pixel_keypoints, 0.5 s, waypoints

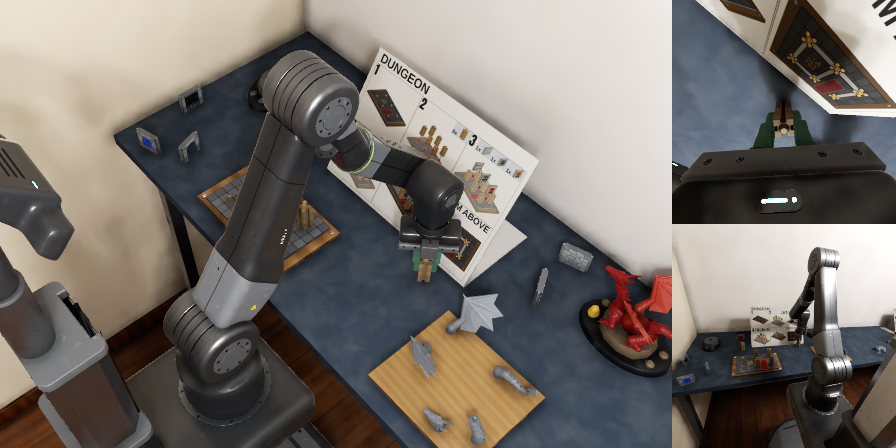R 175 79 1489, 1 62 78, 100 7 -6, 23. Base. Camera 1271, -1 -62 -79

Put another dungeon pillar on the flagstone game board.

R570432462562494464572496464 B500500500
